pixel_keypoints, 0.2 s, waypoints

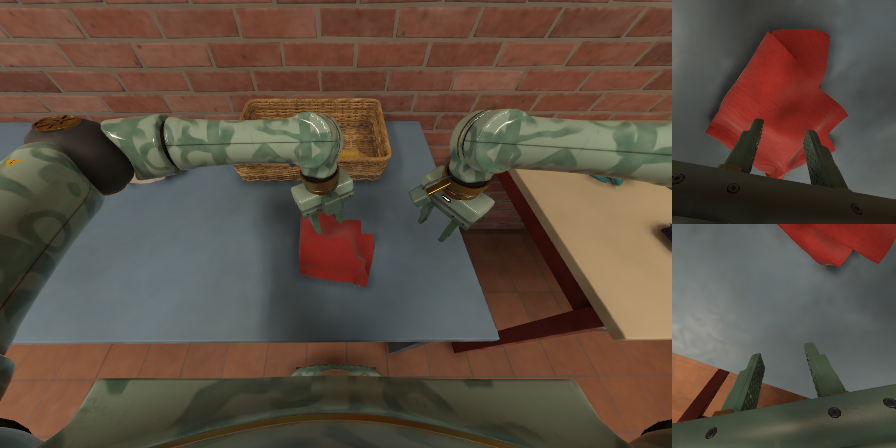R 208 6 476, 1 57 82, -58 -67 47, 46. L -17 -3 512, 8 60 79, 88 -41 23, 46. Base. Head 0 56. Camera 497, 0 -56 -83

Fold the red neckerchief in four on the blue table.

R623442507612516510584488501 L494437513511487510485501516 B500500500
